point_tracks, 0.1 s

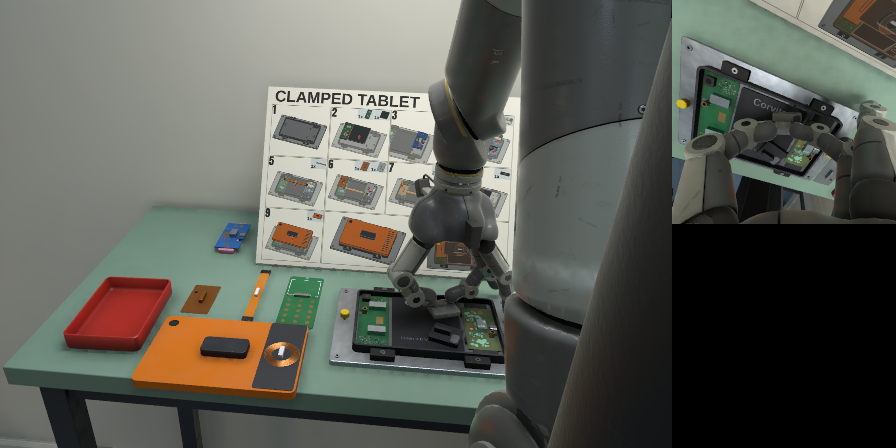R 149 109 764, -3 89 46, 97 -9 24, 14, tips 0 -21 158, 30 105 172, 0 17 161, -30 95 176. Base. Camera 476, 2 -89 -46
0: (450.2, 224.4, 0.710)
1: (428.5, 300.6, 0.760)
2: (450.6, 297.7, 0.768)
3: (0.000, -0.021, 0.158)
4: (0.030, 0.105, 0.172)
5: (0.000, 0.017, 0.161)
6: (-0.030, 0.095, 0.176)
base: (0.000, 0.000, 0.000)

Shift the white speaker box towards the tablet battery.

0: (450.1, 224.6, 0.710)
1: (427.5, 300.9, 0.760)
2: (451.5, 297.7, 0.769)
3: (0.000, -0.023, 0.158)
4: (0.030, 0.106, 0.172)
5: (0.000, 0.019, 0.161)
6: (-0.030, 0.094, 0.176)
